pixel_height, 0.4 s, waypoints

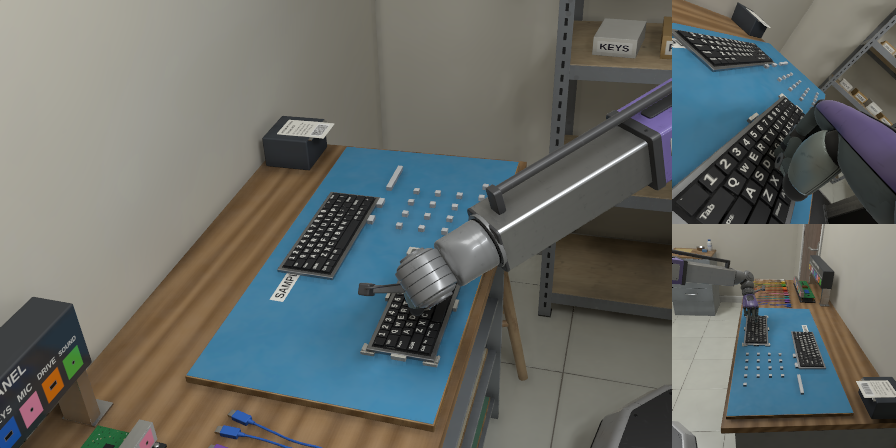R 69 831 1035, -2 98 22, 16 -21 96, 0, tips 22 45 80, 18 50 119, 6 36 87, -8 31 78, -19 32 71. Base. Camera 872, -4 54 84, 100 8 0

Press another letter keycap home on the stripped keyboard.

R419312026500500500500t500501501i500500500m500500500r500500500l500500500 B500500500
